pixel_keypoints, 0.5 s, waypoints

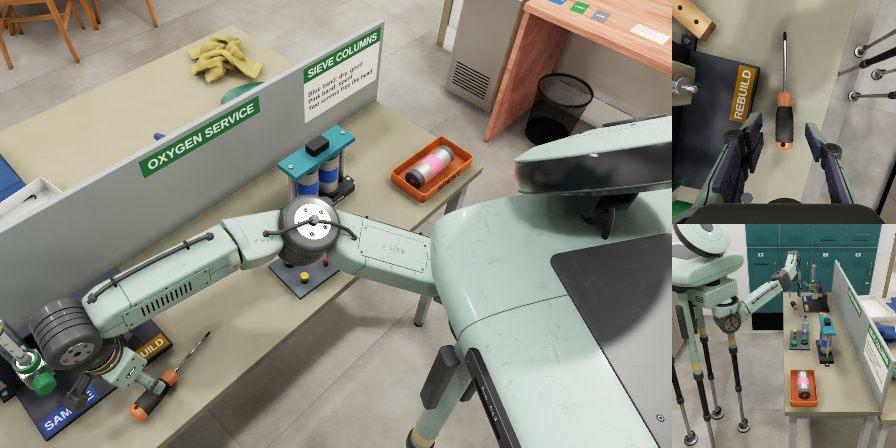R -328 259 895, 8 48 87, 86 42 -31, 52. Base. Camera 961, 3 -63 -78

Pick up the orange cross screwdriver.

R291723570 B500500500
